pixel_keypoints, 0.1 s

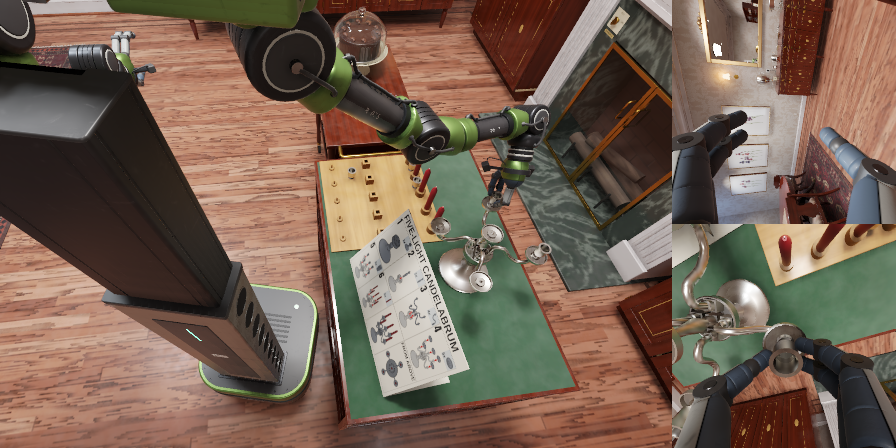R 471 -78 1005, -2 57 82, 11 -82 57, 23, tips 0 -20 145, 12 20 146, -12 20 146. L -573 -481 976, -12 -73 67, -1 67 74, 80, tips 0 49 146, 12 -48 147, -12 -48 147. Base. Camera 1817, 2 -53 -85

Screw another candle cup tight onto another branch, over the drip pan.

R676417500659470498657449503t500495499i500506500m500506500 L287274500307275503291216496t500500500i500500500m500500500 B500500500
